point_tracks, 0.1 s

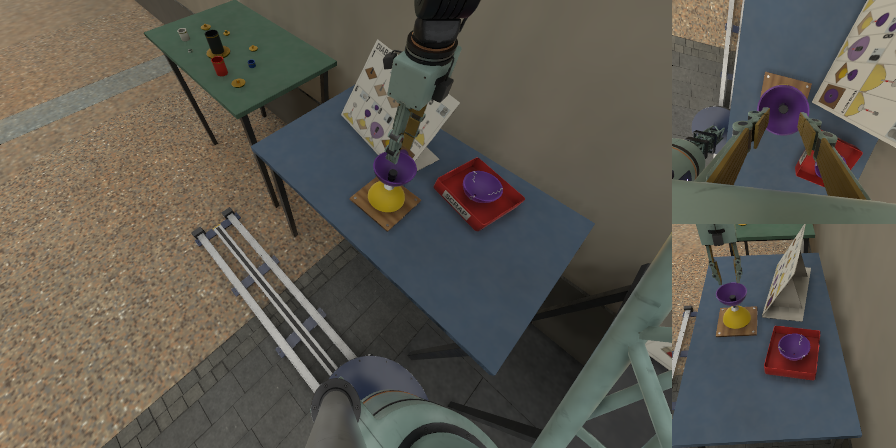R 174 -207 689, 0 47 88, 66 -66 36, 58. Camera 758, 0 -48 -88
0: (411.3, 107.0, 0.584)
1: (391.3, 154.2, 0.675)
2: (407.8, 137.9, 0.703)

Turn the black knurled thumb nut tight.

0: (412.4, 102.8, 0.575)
1: (387.6, 155.7, 0.659)
2: (412.7, 131.2, 0.702)
